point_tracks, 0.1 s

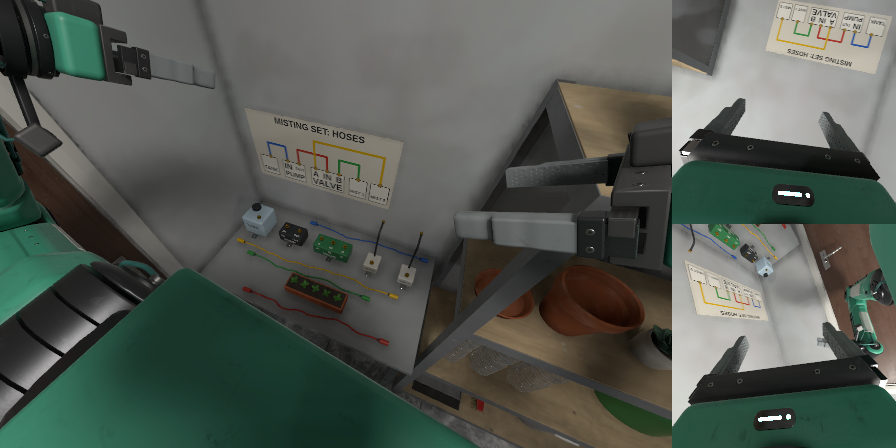R 151 -24 231, -63 -6 78, -72 42 -55, 110. L -209 -200 334, 55 -23 80, -81 -36 46, 110. Base. Head 29 49. Camera 1704, 0 -65 -76
0: (746.6, 191.8, 0.138)
1: (520.9, 174.5, 0.267)
2: (468.4, 226.7, 0.195)
10: (43.3, 41.2, 0.238)
11: (153.8, 68.7, 0.363)
12: (205.5, 77.2, 0.304)
base: (0.000, 0.000, 0.000)
head: (0.510, 0.856)

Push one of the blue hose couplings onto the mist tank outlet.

0: (745.8, 192.5, 0.138)
1: (520.6, 174.7, 0.267)
2: (468.0, 227.0, 0.195)
10: (44.3, 41.6, 0.238)
11: (154.1, 68.8, 0.364)
12: (205.9, 77.5, 0.304)
